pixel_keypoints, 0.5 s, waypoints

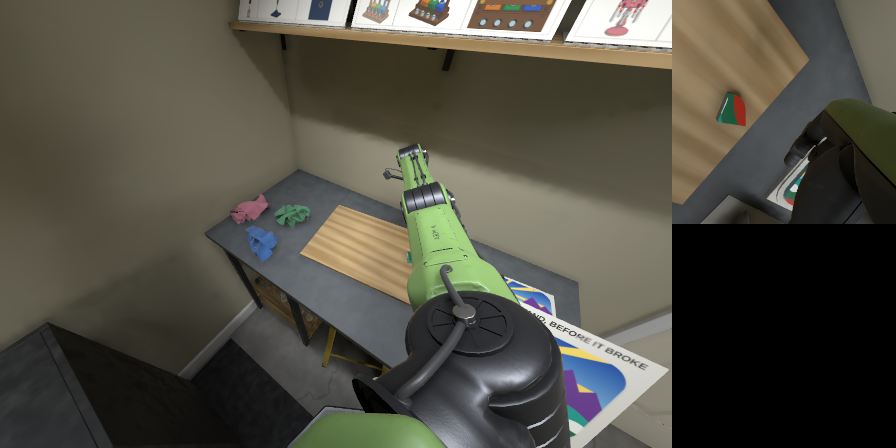R 282 2 745, 0 97 -23, 60 18 78, 45, tips 14 6 124, 15 88 125, 6 44 74, -10 40 66. Base. Head -40 45. Camera 746, 0 -70 -72

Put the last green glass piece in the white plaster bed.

R580468530573518589584518553t500506500i500493500m500500500r500500500 B500500500 E501500
